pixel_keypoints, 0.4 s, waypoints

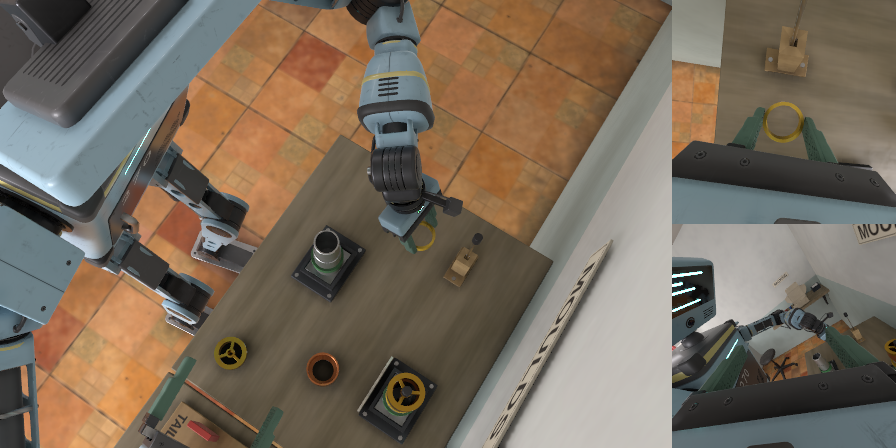R -122 195 808, 45 -82 34, 79 55 27, 110. L 154 18 1268, 28 50 82, -62 75 -25, 53. Camera 1268, -1 -32 -95

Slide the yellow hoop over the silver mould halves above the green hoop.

R340880500 L521438399522520408550485405
